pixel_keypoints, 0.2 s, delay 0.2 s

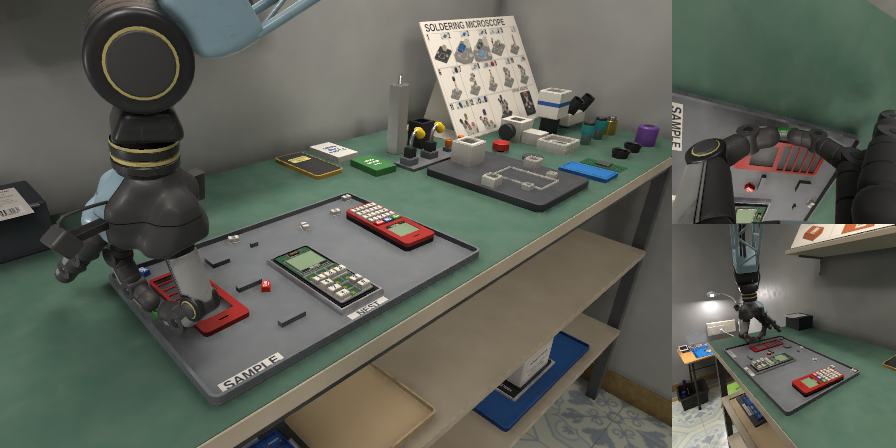R -195 97 534, -12 85 51, -83 -36 42, 8, tips 0 -17 158, 30 121 160, 0 14 160, -30 118 163. Camera 345, 0 -90 -44

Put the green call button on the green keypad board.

R327467497340615499324604493t500501500i500499500m500498500r500500499
